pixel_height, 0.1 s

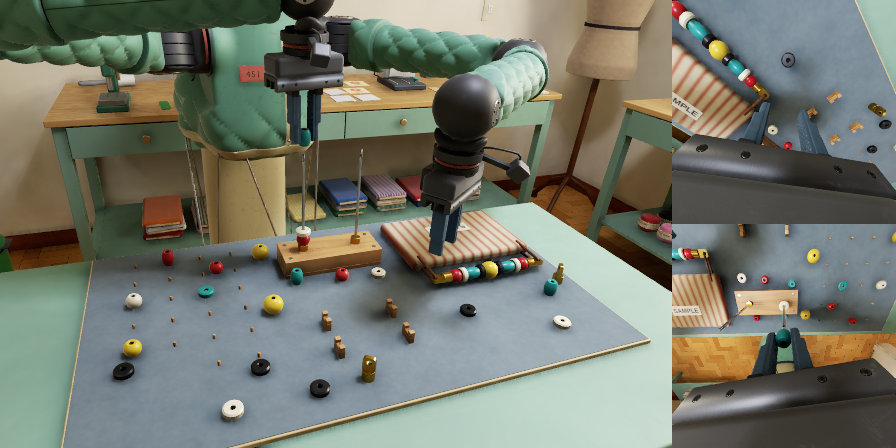R -41 243 744, 0 100 0, -86 0 -51, 19. L 181 375 650, 0 100 0, -59 0 -81, 39. Camera 500, 2 48 88, 100 -4 0

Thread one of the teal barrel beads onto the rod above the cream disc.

R303142241500500500497 L443239125
